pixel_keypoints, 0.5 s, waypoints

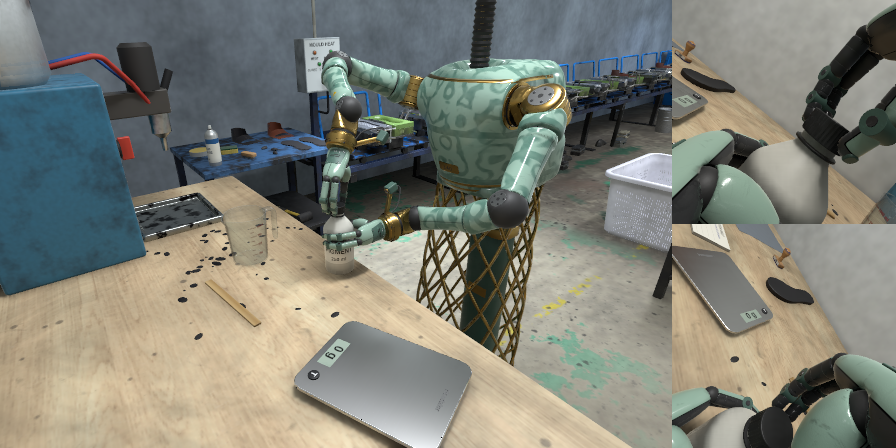R 3 -38 831, 3 90 43, -41 40 -82, 36, tips 13 15 104, 18 63 106, 3 63 105. L -11 20 864, -97 3 26, 23 -41 88, 42, tips 18 -12 104, 20 -67 104, 4 -67 105. Camera 473, -4 -90 -43

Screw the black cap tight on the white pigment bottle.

R498387500499466497501478503t500505500i500494499m500495500 L549516503497511496491525511t498462487i497527494m500515496
